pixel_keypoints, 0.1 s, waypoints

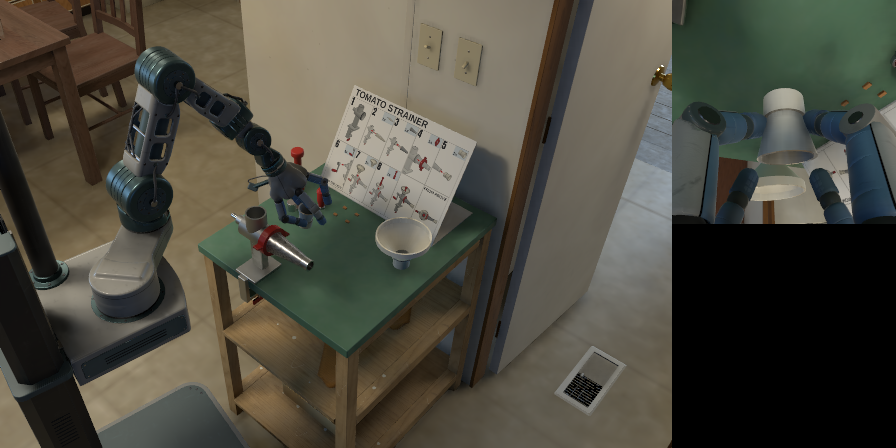R -62 -29 1759, 51 66 54, 72 -68 14, 63, tips 0 -32 156, 35 0 160, 0 50 158, -50 0 158. Base. Camera 2031, 0 -75 -66

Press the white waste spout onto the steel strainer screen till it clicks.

R473443465478503478501480477t500508497i486500496m500500500r500500500 B501500500
